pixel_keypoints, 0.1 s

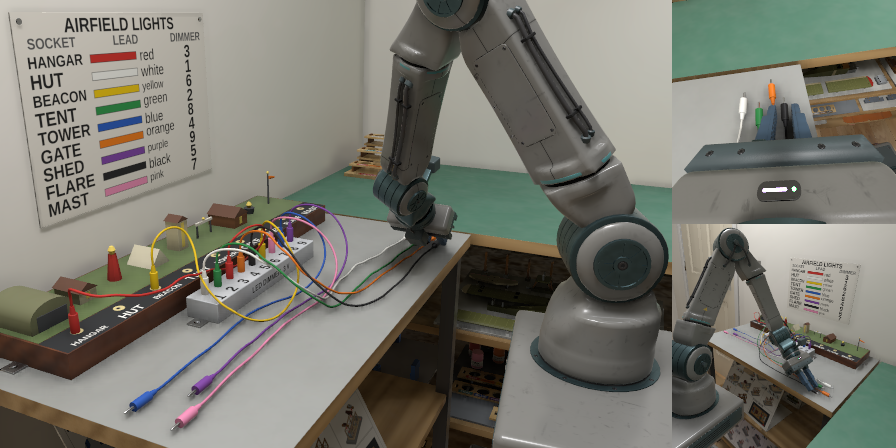R 189 25 1219, 38 37 85, 87 15 -46, 21. Base. Camera 426, 0 -95 -31

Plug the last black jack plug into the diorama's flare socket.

R580488503588520503608525503 B500500500
